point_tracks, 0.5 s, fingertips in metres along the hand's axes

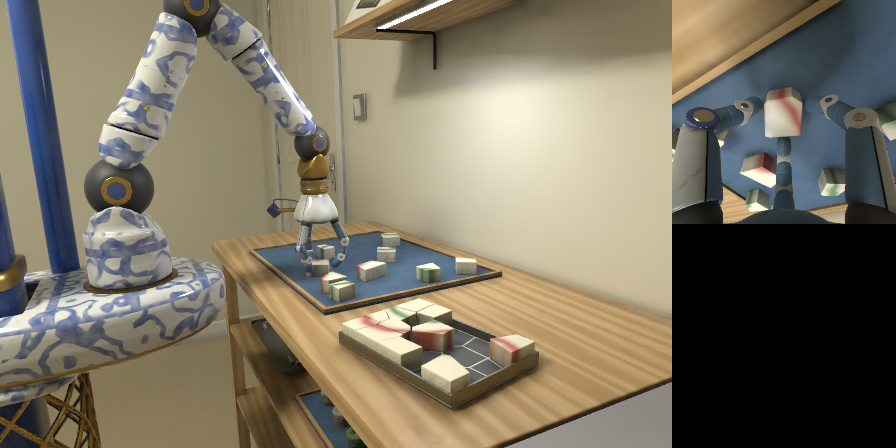R -38 81 1014, 4 98 19, 53 -19 82, 53, tips 0 -34 146, 30 17 147, -30 17 146. Base. Camera 310, -4 -98 -19
0: (314.5, 205.6, 0.991)
1: (307.6, 265.0, 0.984)
2: (326.8, 256.4, 1.044)
3 thumb: (0.000, -0.034, 0.146)
4 index: (0.030, 0.017, 0.147)
5 middle: (-0.030, 0.017, 0.146)
base: (0.000, 0.000, 0.000)

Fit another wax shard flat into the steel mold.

0: (314.5, 205.5, 0.990)
1: (309.0, 264.4, 0.988)
2: (325.6, 256.9, 1.040)
3 thumb: (0.000, -0.032, 0.146)
4 index: (0.027, 0.015, 0.146)
5 middle: (-0.023, 0.014, 0.146)
